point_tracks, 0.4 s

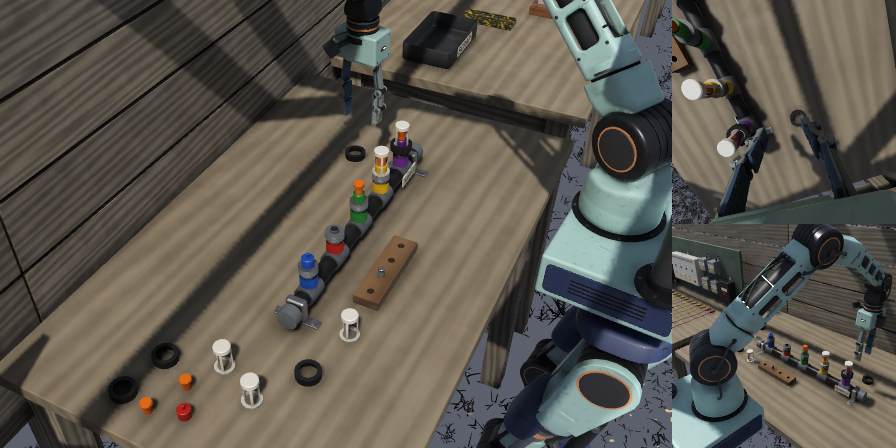R 54 -239 1586, 1 76 65, -83 -36 43, 59. Base. Camera 1004, -1 -76 -65
0: (361.5, 56.2, 1.508)
1: (377.1, 113.9, 1.569)
2: (344.9, 102.8, 1.603)
base: (0.000, 0.000, 0.000)

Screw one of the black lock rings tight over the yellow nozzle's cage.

0: (355.6, 82.0, 1.589)
1: (372.5, 132.6, 1.660)
2: (337.1, 127.9, 1.675)
